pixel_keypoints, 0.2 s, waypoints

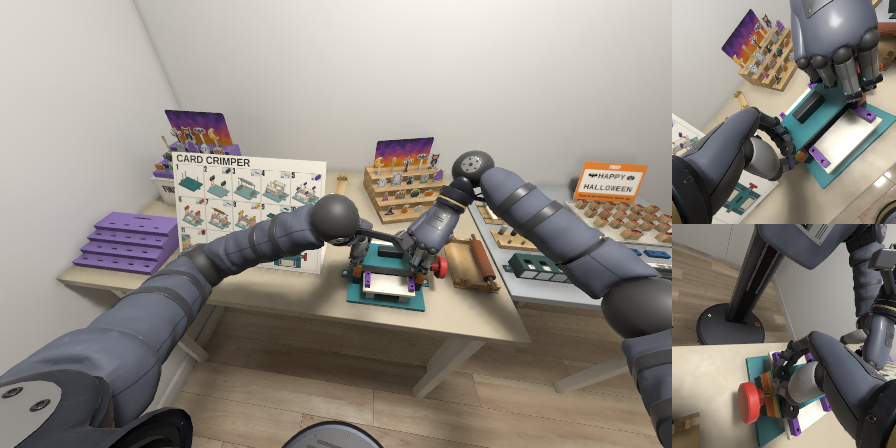R 204 92 513, 0 74 67, -73 45 -51, 17, tips 15 31 123, 24 62 124, 6 64 124, -10 40 63, -21 39 56. L 52 77 529, 0 74 67, -38 62 -69, 17, tips 15 -30 124, 24 -63 125, 6 -61 123, -10 -40 64, -21 -39 58. Base. Camera 522, 0 -74 -67

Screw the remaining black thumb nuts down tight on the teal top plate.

R603501498590557486583561511t501515496i499495499m500490497r500500497l501500498 L525489505518550517523543491t502478492i498511497m500507497r500500497l501500498 B500500500
